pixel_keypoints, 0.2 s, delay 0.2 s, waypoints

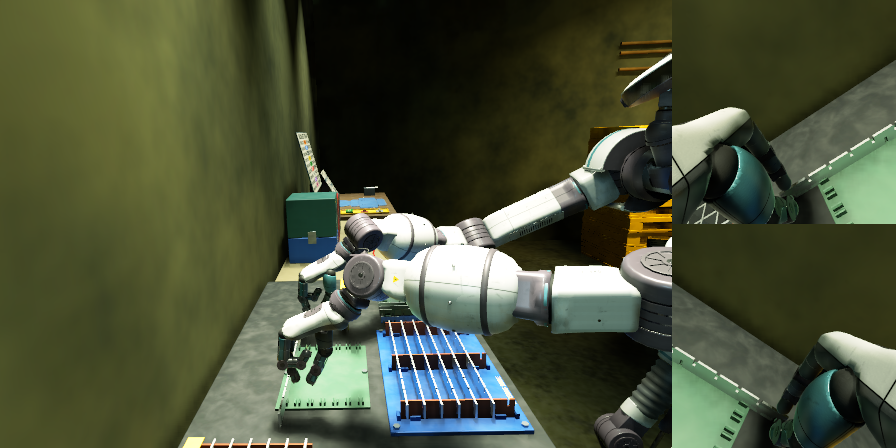R -57 237 1183, -6 98 21, -100 -7 1, 1, tips 21 42 153, 24 73 155, 9 54 93. L -66 302 868, -7 98 21, 100 8 -2, 1, tips 21 -42 153, 24 -74 155, 8 -54 93. Base. Camera 558, -4 -98 -20

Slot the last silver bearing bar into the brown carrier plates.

R466588509464650509460649508t500500500i500499500m500500498 L449671513451754511437751511t500500500m500500500 B500501500
